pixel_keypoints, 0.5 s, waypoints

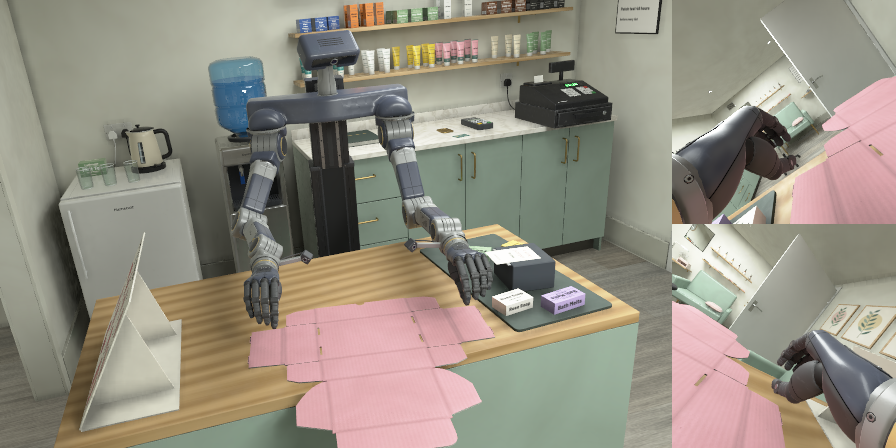R -136 207 1205, 12 91 -41, 0 -41 -91, 22, tips 15 28 124, 21 65 126, 4 66 126, -12 66 122, -27 68 109. L 291 159 1231, 12 90 -41, 0 41 91, 23, tips 15 -28 124, 21 -66 126, 4 -66 125, -12 -66 122, -28 -68 109. Base. Camera 1555, -8 -93 -35

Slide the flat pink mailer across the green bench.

R434570503439651501437644506t500500500i500499499m500499500r500499500l500499500 L618539502628617503632609503t500500500i500500499m500500500r500501500l500501500 B500500500
